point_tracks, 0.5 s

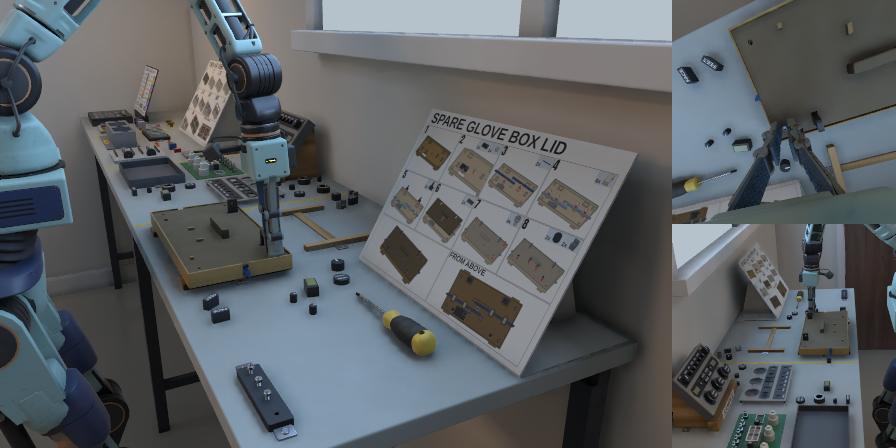R -108 32 1018, 7 95 31, -36 -26 90, 12. Base. Camera 422, -1 -94 -33
0: (264.6, 173.9, 0.981)
1: (274.9, 244.5, 1.003)
2: (269.9, 239.0, 1.032)
base: (0.000, 0.000, 0.000)

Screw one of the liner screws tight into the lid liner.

0: (264.8, 174.0, 0.980)
1: (281.9, 241.7, 1.014)
2: (263.6, 241.9, 1.020)
